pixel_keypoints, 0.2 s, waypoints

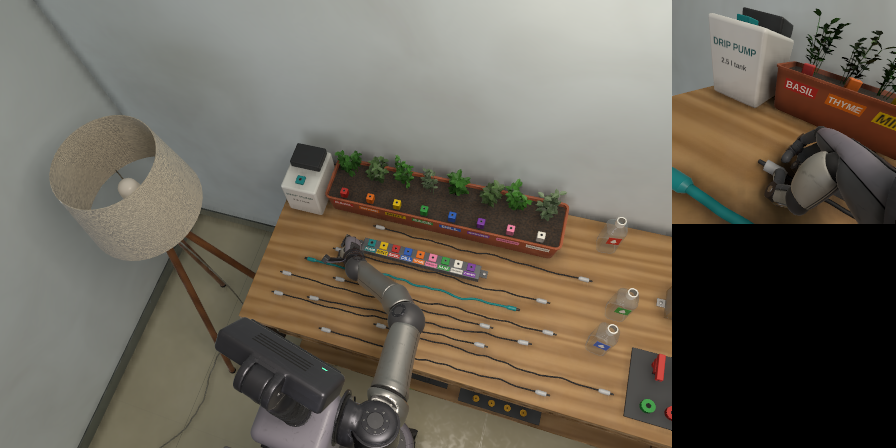R 15 82 1820, -38 24 89, 34 -86 38, 4, tips 14 28 89, 15 52 90, 5 36 61, -8 34 54. Base. Camera 2460, -15 -44 -89

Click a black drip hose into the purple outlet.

R519526505502545504505532506t500496502i499503502m500500502r500499501 B500500500
